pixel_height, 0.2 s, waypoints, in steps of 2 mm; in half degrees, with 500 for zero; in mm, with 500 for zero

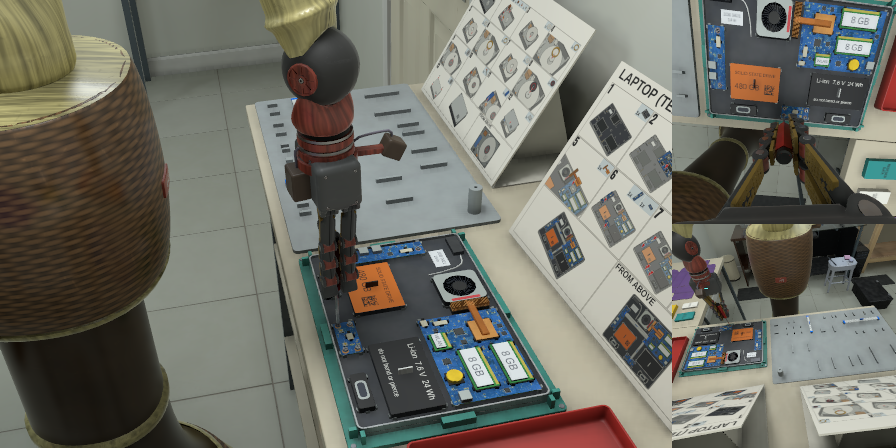R -28 582 744, 1 100 0, 34 0 -94, 16. Camera 1539, -3 56 83, 100 5 0

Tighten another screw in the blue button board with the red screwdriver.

R334273479501551499484
